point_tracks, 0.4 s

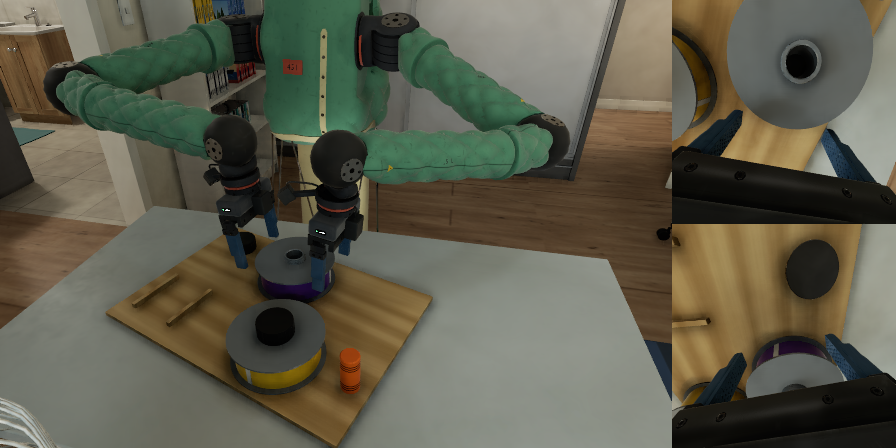R -149 41 839, 13 87 48, 40 -49 78, 102. L -7 74 784, -6 83 56, 41 -49 77, 102. Camera 534, -2 -85 -52
0: (242.3, 187.7, 0.781)
1: (238.9, 262.4, 0.791)
2: (273.0, 228.9, 0.886)
10: (334.9, 207.2, 0.717)
11: (344.3, 246.1, 0.831)
12: (316.1, 284.5, 0.737)

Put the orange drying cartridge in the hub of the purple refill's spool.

0: (237.9, 171.5, 0.771)
1: (242.8, 247.4, 0.780)
2: (261.9, 213.3, 0.883)
10: (335.8, 195.4, 0.688)
11: (344.7, 238.0, 0.801)
12: (317.1, 276.9, 0.706)
